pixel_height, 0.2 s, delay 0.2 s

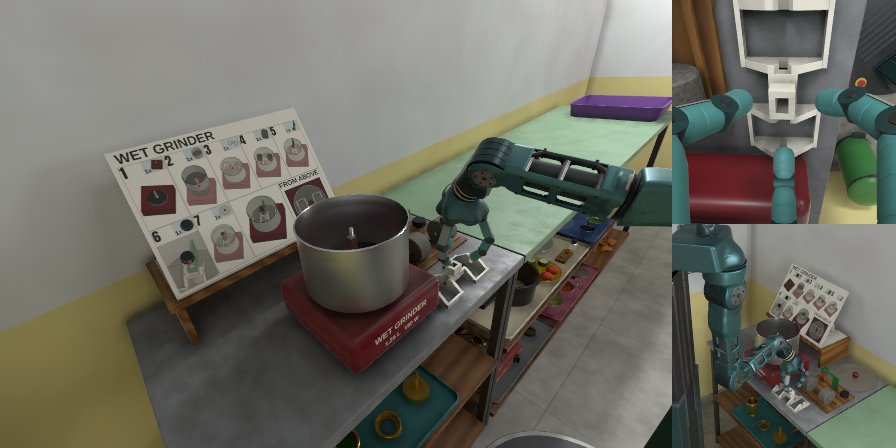R 216 430 586, -3 100 3, 18 3 -98, 54, tips 0 -35 153, 31 18 153, -31 18 153. Base. Camera 514, -6 49 87, 99 12 0

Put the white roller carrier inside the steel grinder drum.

R453254072497500497501t500500500i501500500m499500500 B500500500
